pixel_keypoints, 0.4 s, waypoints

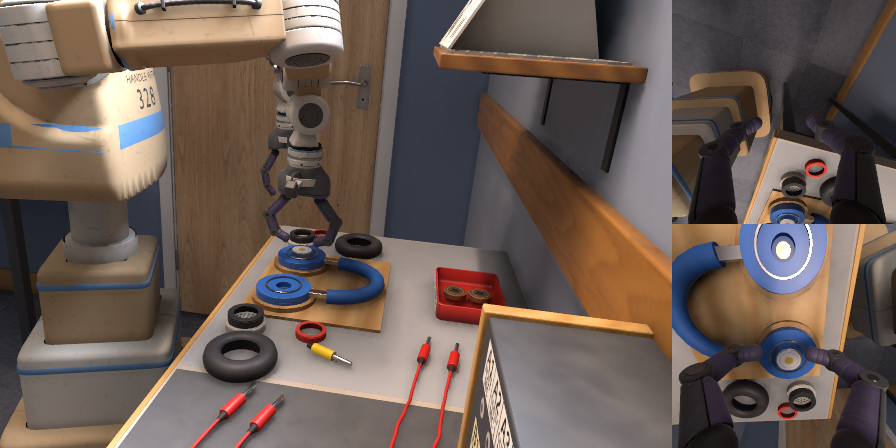R -62 37 956, -6 94 34, -96 -15 22, 44, tips 0 -31 130, 0 30 130. L -116 -82 1263, -6 94 34, 98 -1 21, 51, tips 0 34 146, 0 -34 147. Base. Camera 419, 6 -94 -34

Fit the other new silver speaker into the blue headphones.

R467433499479533500449526499t500500500i500500500 L452372500466447500433447499t500500500i500499500 B502502382
